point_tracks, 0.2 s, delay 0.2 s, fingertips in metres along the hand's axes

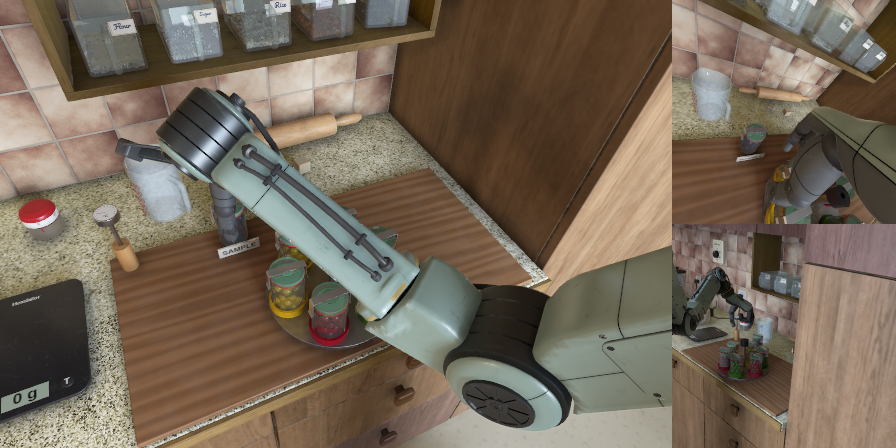R -143 -16 663, -15 68 72, 25 -68 69, 36, tips 19 18 148, 20 95 150, 8 52 88, -13 49 79. Base. Camera 654, 4 -69 -73
0: (240.0, 149.2, 0.576)
1: (232.9, 225.3, 0.643)
2: (247.9, 200.7, 0.682)
3 thumb: (0.019, 0.018, 0.148)
4 index: (0.020, 0.095, 0.150)
5 middle: (0.008, 0.052, 0.088)
6 ring: (-0.013, 0.049, 0.079)
base: (0.000, 0.000, 0.000)

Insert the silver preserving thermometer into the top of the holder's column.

0: (175.1, 142.0, 0.587)
1: (172.3, 218.8, 0.650)
2: (182.5, 193.5, 0.690)
4 index: (0.020, 0.095, 0.149)
5 middle: (0.008, 0.052, 0.089)
